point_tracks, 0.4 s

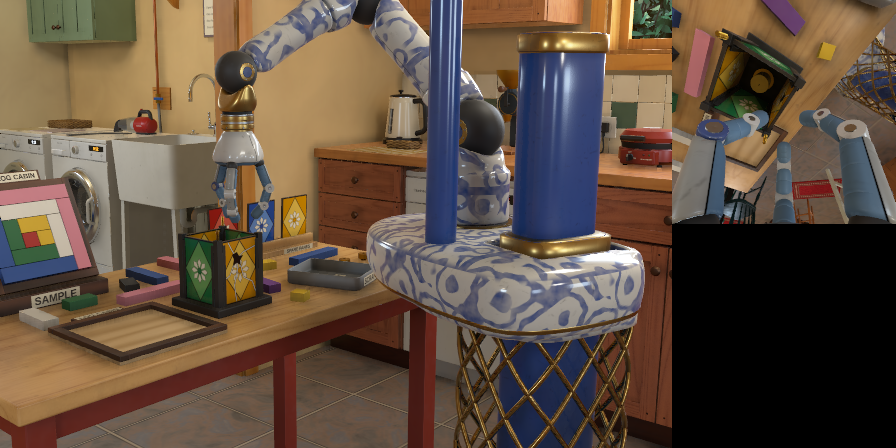R -176 -22 1480, 0 98 19, 77 12 -63, 42, tips 0 -29 147, 25 14 146, -25 14 146. Base. Camera 441, 0 -98 -19
0: (237.0, 145.3, 1.457)
1: (227.2, 209.3, 1.499)
2: (250.6, 213.0, 1.461)
3: (0.000, -0.029, 0.147)
4: (0.025, 0.014, 0.146)
5: (-0.025, 0.014, 0.146)
base: (0.000, 0.000, 0.000)

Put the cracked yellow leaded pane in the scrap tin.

0: (237.7, 148.5, 1.460)
1: (227.9, 212.4, 1.501)
2: (250.3, 216.0, 1.463)
3: (0.000, -0.026, 0.147)
4: (0.023, 0.013, 0.146)
5: (-0.023, 0.013, 0.146)
